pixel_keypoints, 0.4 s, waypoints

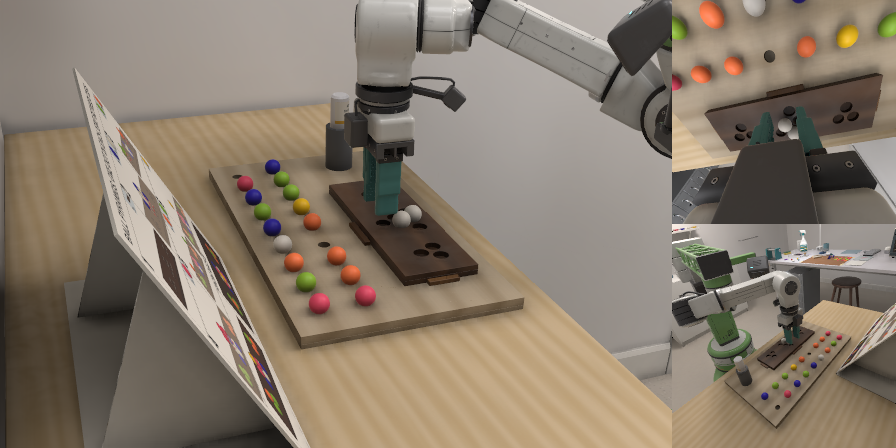R 57 -34 1119, -1 90 44, -29 -42 86, 35. Camera 532, 1 -90 -44

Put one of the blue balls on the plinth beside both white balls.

R494320496488466496497441497
